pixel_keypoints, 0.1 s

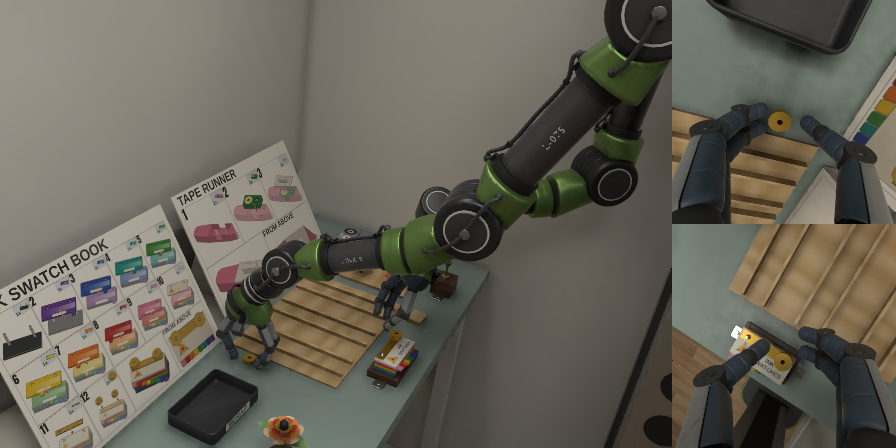R 100 185 1332, -48 83 29, -15 -40 90, 31, tips 0 -24 145, 12 24 147, -12 23 147. L -172 255 1300, -9 89 46, -96 -20 19, 35, tips 0 27 146, 12 -25 146, -12 -26 147. Base. Camera 1675, 9 -88 -46

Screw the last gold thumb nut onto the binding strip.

R580564500552648498546626502t500500500i500500500m500499500 L413618500402691499421698501t500495500i500510500m500510500 B500500500
